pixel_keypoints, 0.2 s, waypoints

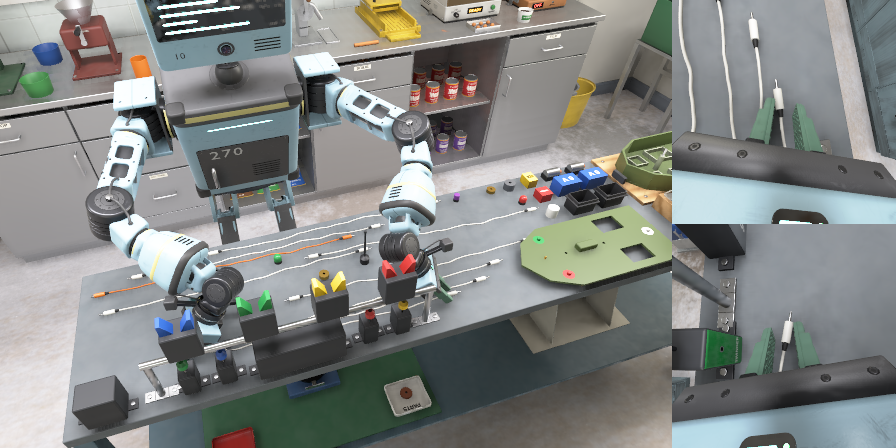R -352 294 1061, -54 77 34, -46 -61 65, 25. L 276 173 1160, 64 58 52, -3 68 -73, 24. Base. Camera 952, -3 -72 -69

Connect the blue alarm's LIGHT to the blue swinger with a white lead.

R369635501348695508345685493 L583564501609606509608597493 B500500500
